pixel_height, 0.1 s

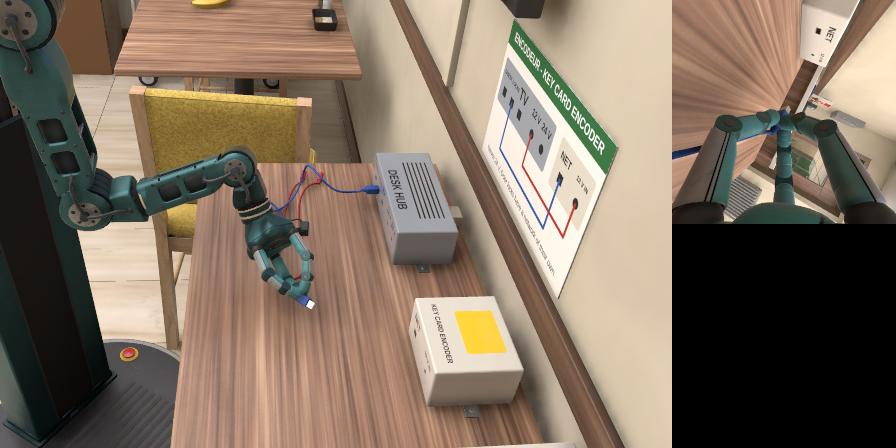R -7 787 801, 54 34 -77, 3 -92 -38, 4, tips 0 -15 151, 2 1 149, -12 7 151. Base. Camera 855, 4 62 78, 100 -7 0

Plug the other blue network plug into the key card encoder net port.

R302291069490488510496t500513493i488492491m517490490 B500500500
